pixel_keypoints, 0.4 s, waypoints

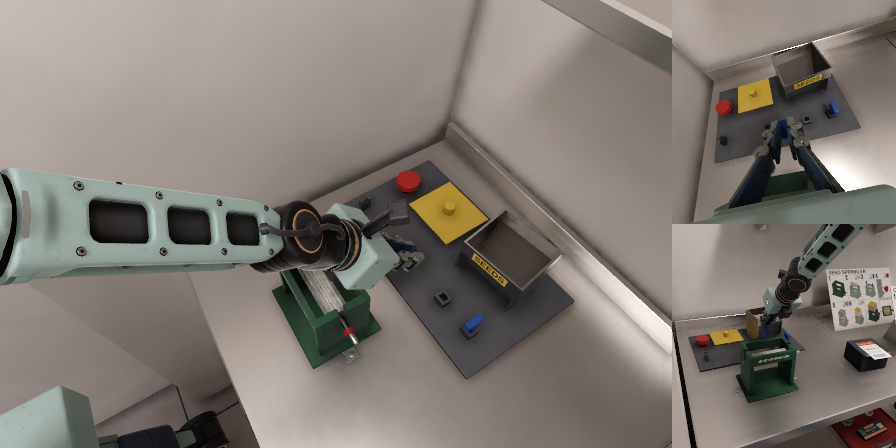R 113 47 647, 59 12 80, 52 70 -49, 11. Base. Camera 723, -3 -56 -83

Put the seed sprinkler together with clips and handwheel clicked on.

R416462415475476422482491428 B500500500
